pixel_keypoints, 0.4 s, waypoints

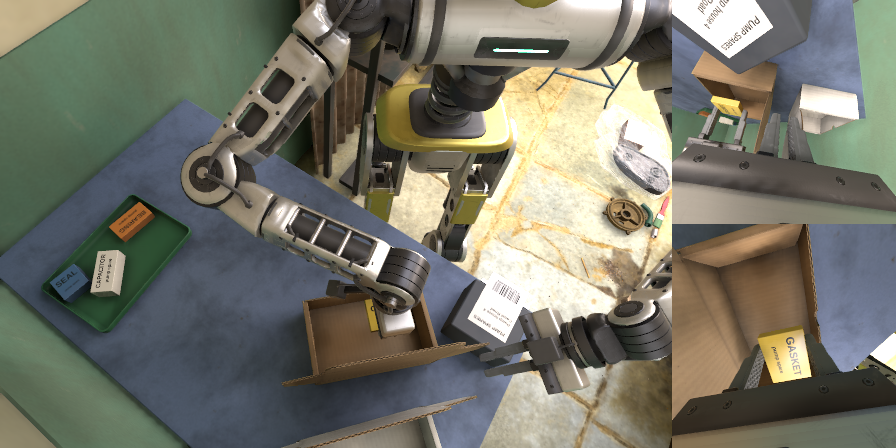R 80 160 705, -3 44 90, -18 -89 42, 56. L 248 224 630, -72 42 56, 18 89 -43, 12. Base. Camera 802, 3 -44 -90

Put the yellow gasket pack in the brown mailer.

R552611540546665536538609532 L731680500 B500500500
